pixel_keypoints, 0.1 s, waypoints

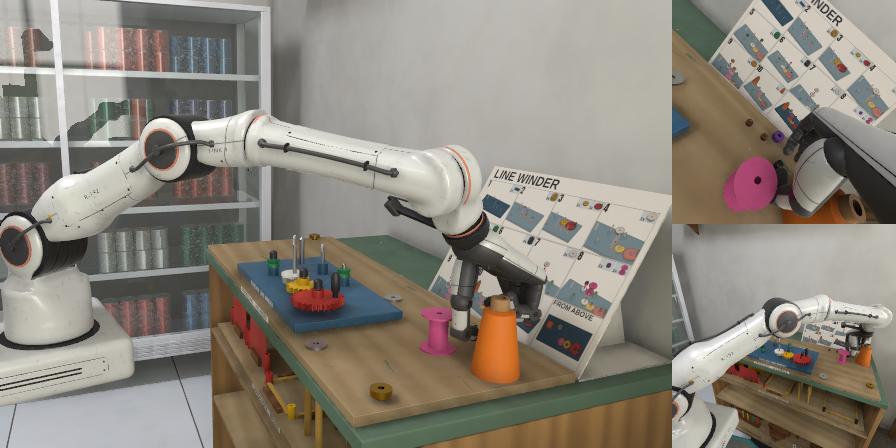R 231 178 931, -2 98 20, 83 -9 55, 14, tips 24 41 155, 25 91 156, 9 61 105, -14 57 94, -30 56 84. Base. Camera 389, 2 -98 -20

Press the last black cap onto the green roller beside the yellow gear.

R652567503640681503653675501t500500500i500500500m500500500r500500500l500500500 B500500500
